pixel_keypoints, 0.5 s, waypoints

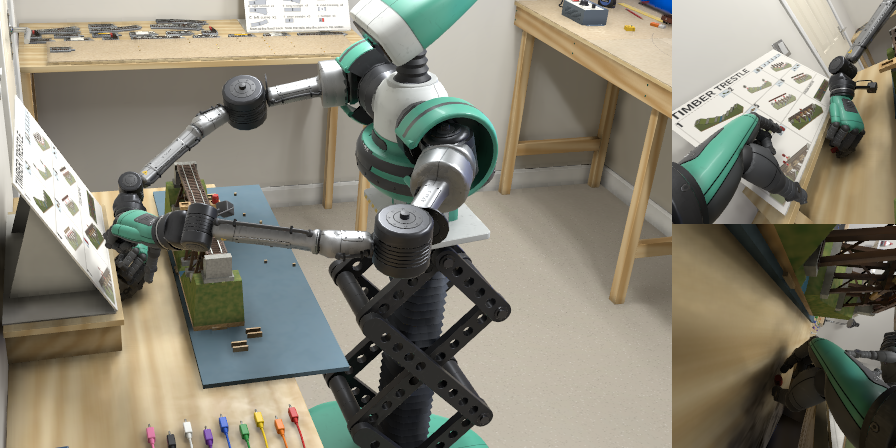R -436 131 1811, -52 80 -30, 82 38 -42, 12, tips 15 29 124, 15 68 126, 6 44 74, -10 40 66, -21 39 59. L -372 56 1645, -44 65 63, 71 67 -20, 67, tips 16 9 124, 15 -102 125, 6 -43 74, -10 -40 66, -22 -39 60. Base. Camera 981, 6 -89 -46

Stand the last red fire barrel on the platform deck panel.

R315526500276596499284603501t500508500i501488499m500500500r500499501l499500500 L313479500308569500278522500t500500500i500500500m500500498r500500500l500500500 B500500500
